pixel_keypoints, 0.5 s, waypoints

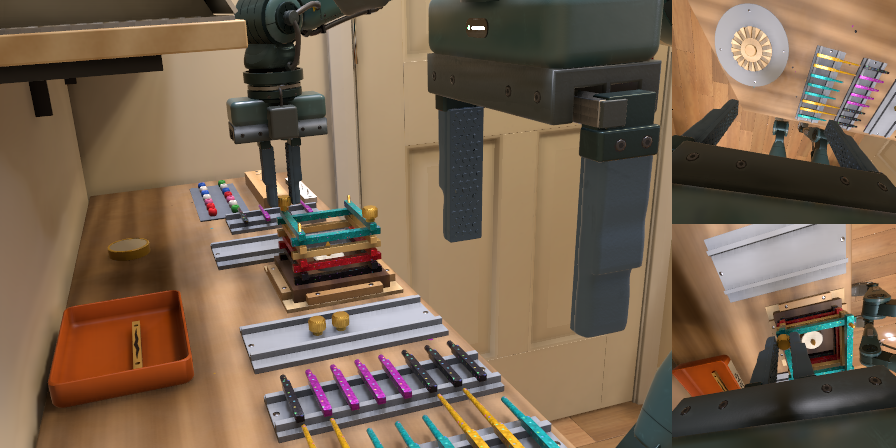R -65 -36 815, 5 95 32, 96 -14 25, 17. L 89 14 319, 5 95 32, -28 -29 91, 110. Base. Camera 322, -6 -95 -32

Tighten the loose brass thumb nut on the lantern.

R439309500427460496466450506 L690153500 B500500500
